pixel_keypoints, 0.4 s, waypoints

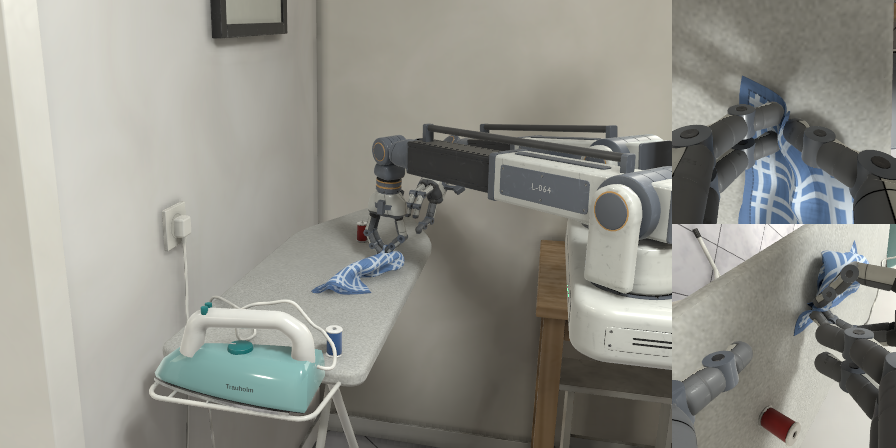R 203 -10 1847, -47 76 -45, -36 -62 -70, 44, tips 0 -31 146, 12 30 147, -12 30 147. L 118 59 1752, -3 93 37, 87 20 -45, 0, tips 0 8 142, 12 -8 144, -12 -9 144. Camera 1451, 0 -96 -28

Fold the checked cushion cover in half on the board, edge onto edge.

R599443497581507499573481498t500500500i500500500m500500500 L543446489549517493540514493t500493497i500506498m500507498
